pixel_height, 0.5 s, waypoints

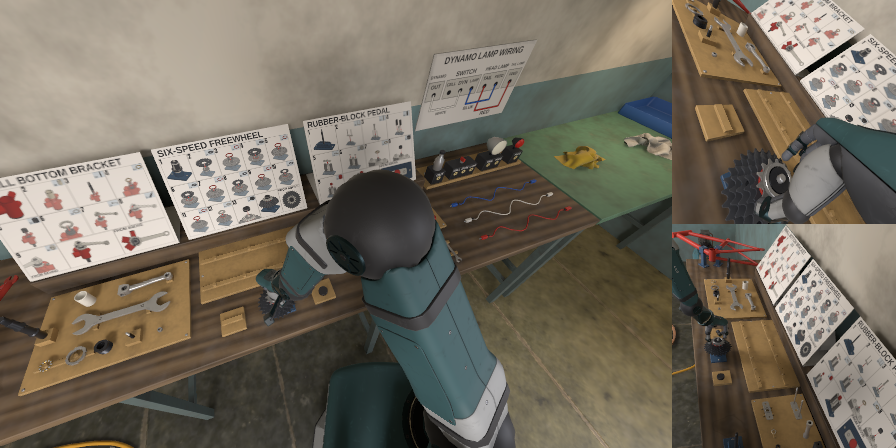R -178 709 331, -1 100 1, -74 -1 67, 37, tips 17 12 124, 15 84 125, 6 44 74. Base. Camera 796, 0 77 64, 100 0 0

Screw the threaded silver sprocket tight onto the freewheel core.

R276300080500498500502t498498500i500500500m500500499 B500500500
